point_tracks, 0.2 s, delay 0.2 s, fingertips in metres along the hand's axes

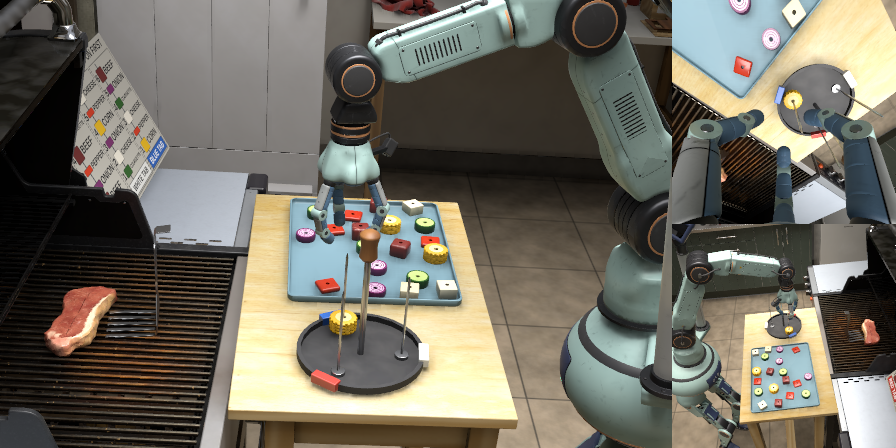R 15 7 1491, -4 90 44, 24 44 -87, 52, tips 0 -34 146, 30 17 147, -30 17 146. Base. Camera 1832, 6 -88 -47
0: (347.9, 156.0, 1.438)
1: (338.6, 217.4, 1.522)
2: (350.3, 237.9, 1.459)
3 thumb: (0.000, -0.034, 0.146)
4 index: (0.030, 0.017, 0.147)
5 middle: (-0.030, 0.017, 0.146)
base: (0.000, 0.000, 0.000)

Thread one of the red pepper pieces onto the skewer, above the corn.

0: (342.3, 163.7, 1.482)
1: (339.5, 222.0, 1.569)
2: (337.3, 242.8, 1.505)
